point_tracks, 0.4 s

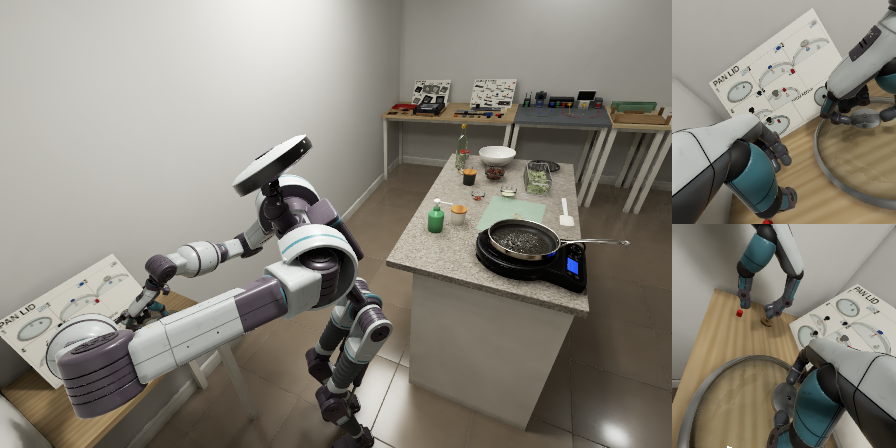R -724 399 1276, 10 84 54, -87 33 -35, 27, tips 25 25 134, 25 90 135, 9 56 79. L -775 460 1099, 9 84 54, 89 17 -42, 34, tips 21 -31 153, 33 -85 155, 9 -85 154. Base. Camera 1861, -10 -84 -54
0: (138.1, 303.0, 1.211)
1: (157.5, 321.8, 1.284)
2: (144.6, 327.1, 1.267)
3: (0.025, 0.025, 0.134)
4: (0.025, 0.090, 0.135)
5: (0.009, 0.056, 0.079)
10: (88.8, 335.6, 1.034)
11: (111.4, 361.3, 1.088)
12: (101.9, 355.8, 1.110)
13: (0.021, -0.031, 0.153)
14: (0.033, -0.085, 0.155)
15: (0.009, -0.085, 0.154)
base: (0.000, 0.000, 0.000)

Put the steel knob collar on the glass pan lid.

0: (139.2, 304.6, 1.216)
1: (156.5, 324.1, 1.286)
2: (147.7, 327.8, 1.275)
3: (0.025, 0.031, 0.132)
4: (0.026, 0.084, 0.133)
10: (88.9, 335.5, 1.035)
11: (111.6, 361.2, 1.088)
12: (102.0, 355.7, 1.111)
13: (0.021, -0.031, 0.154)
